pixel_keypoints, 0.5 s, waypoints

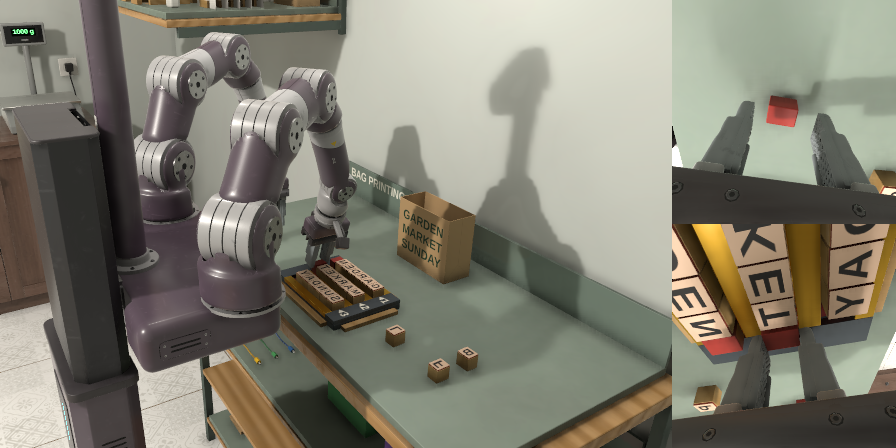R -43 80 1445, -21 74 64, -84 19 -51, 28. L -175 -6 1628, -2 92 40, 90 -16 41, 52. Base. Camera 1526, 2 -92 -40

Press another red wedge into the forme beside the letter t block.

R491500504487553502474559505 L432431500 B500500500
